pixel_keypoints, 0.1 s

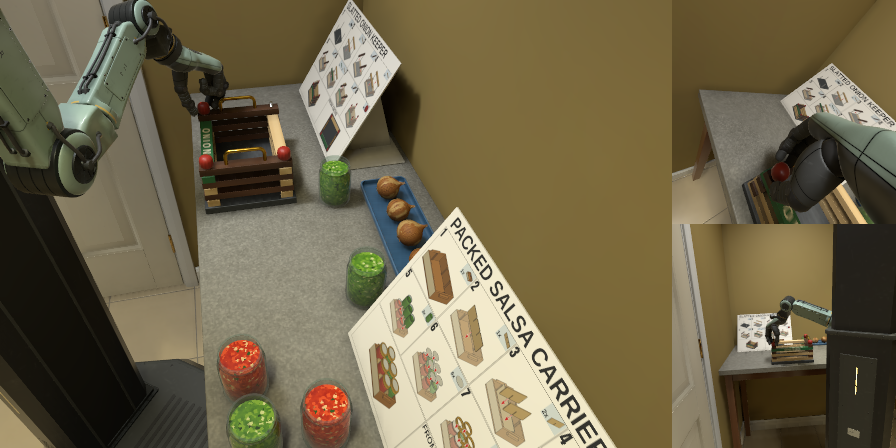R -314 -281 1137, -2 73 69, 67 -50 55, 32, tips 18 30 148, 31 81 150, 8 82 150, -13 49 70. Base. Camera 711, 2 -73 -68

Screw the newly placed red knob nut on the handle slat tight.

R358247500359326501375315499t501502500i500499500m500498500r500499507 B500500500
